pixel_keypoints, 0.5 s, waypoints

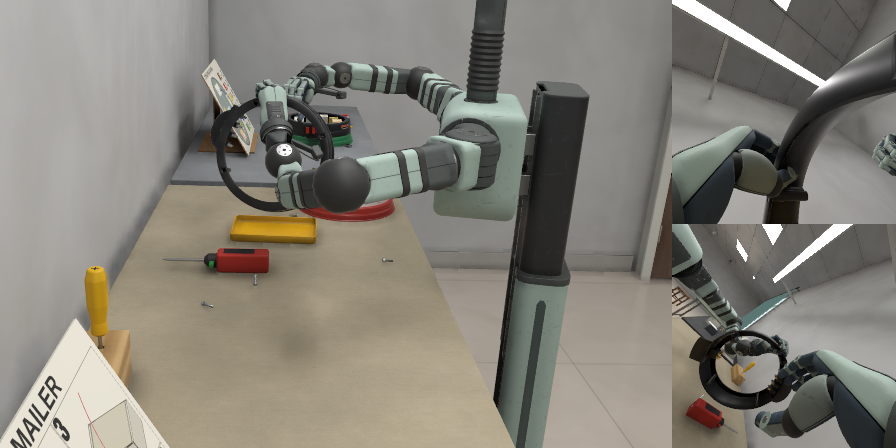R -90 -271 1746, -20 88 -43, -13 -46 -88, 48, tips 13 9 104, 18 70 105, 3 70 105, -11 70 102. L -140 -265 1540, -31 -30 90, -4 95 30, 0, tips 13 -35 103, 17 -45 104, 3 -46 104, -10 -43 101. Base. Camera 611, 5 -94 -33

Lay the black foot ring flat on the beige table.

R472266497463338495458311495t500500500i500500500m500500500r500500500 L448322499434316499434301499t501479489i499517491m500502499r500503498 B500500500
